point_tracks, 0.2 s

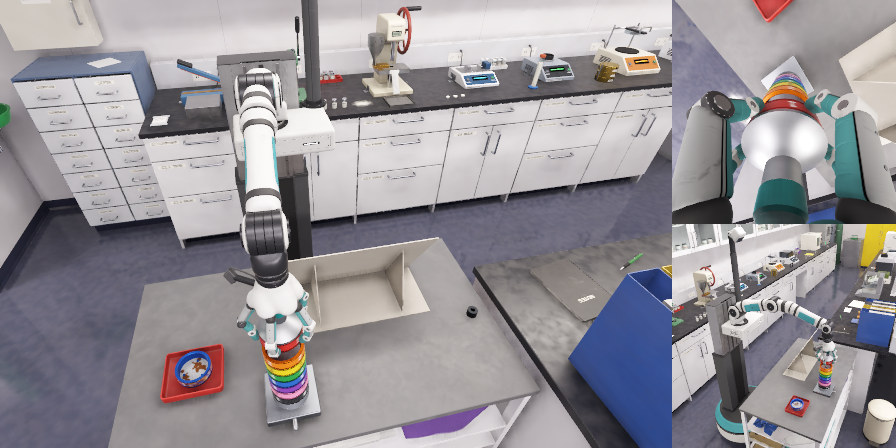R -114 217 777, 1 80 60, 97 -15 18, 81, tips 0 -49 146, 48 -15 146, 29 40 146, -27 39 146, -46 -14 146. Base. Camera 943, -1 -77 -64
0: (273.3, 287.6, 0.706)
1: (254.8, 333.5, 0.768)
2: (304.1, 323.8, 0.786)
3: (0.000, -0.049, 0.146)
4: (0.048, -0.015, 0.146)
5: (0.029, 0.040, 0.146)
6: (-0.027, 0.039, 0.146)
7: (-0.046, -0.014, 0.146)
base: (0.000, 0.000, 0.000)

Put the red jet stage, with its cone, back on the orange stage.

0: (273.0, 286.4, 0.705)
1: (258.0, 331.8, 0.769)
2: (300.2, 323.5, 0.784)
3: (0.000, -0.016, 0.133)
4: (0.002, 0.002, 0.123)
5: (-0.001, 0.000, 0.122)
6: (0.002, 0.000, 0.122)
7: (-0.001, 0.003, 0.123)
